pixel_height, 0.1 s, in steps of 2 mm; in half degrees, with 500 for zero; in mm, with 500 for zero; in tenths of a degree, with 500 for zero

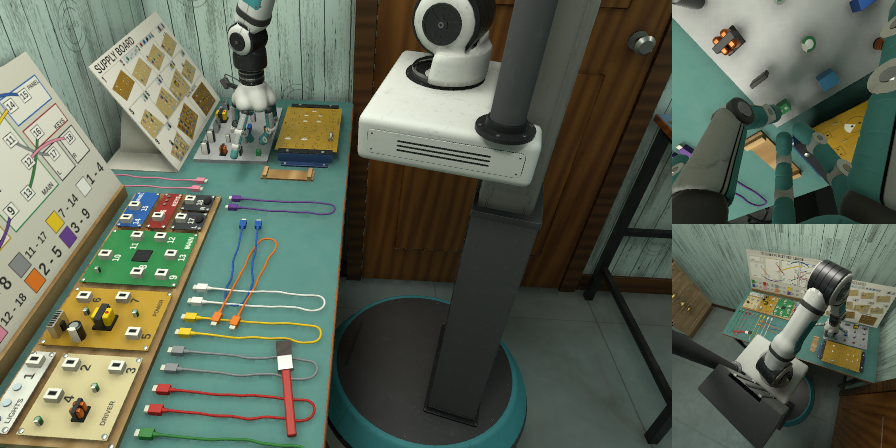R -191 619 1125, 0 100 1, 100 0 -4, 19, tips 0 -18 147, 113 -37 129, 10 14 146, -10 14 146, -112 -37 130. Base. Camera 1461, 1 62 78, 100 -1 0

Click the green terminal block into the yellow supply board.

R257138419500500500501t500499500i500500500m501501500r500501500l499500499
